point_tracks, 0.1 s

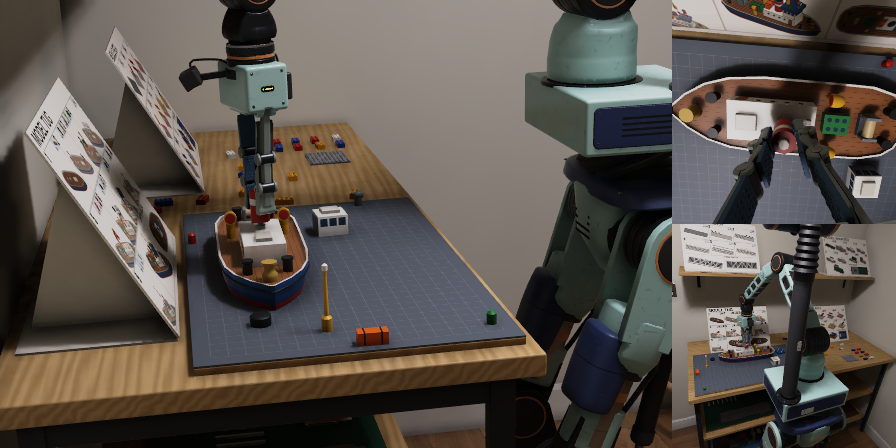R -104 -39 1519, 4 96 28, -47 -23 85, 24. Base. Camera 1321, -4 -96 -28
0: (253.0, 107.1, 1.485)
1: (265.2, 198.0, 1.500)
2: (251.6, 191.1, 1.538)
base: (0.000, 0.000, 0.000)

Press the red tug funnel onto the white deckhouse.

0: (253.1, 108.6, 1.486)
1: (261.3, 197.6, 1.510)
2: (255.2, 194.6, 1.527)
